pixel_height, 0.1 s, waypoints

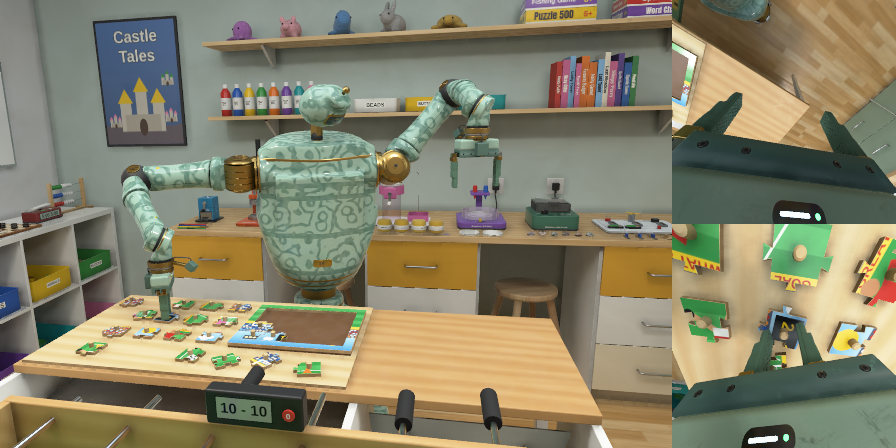R -485 526 1320, 0 100 -1, 20 -1 -98, 34. L 386 196 1409, 0 100 0, 99 0 15, 110. Base. Camera 555, -1 21 98, 100 2 0

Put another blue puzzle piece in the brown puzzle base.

R165311030500500500466 L474182359500500500500 B500500500
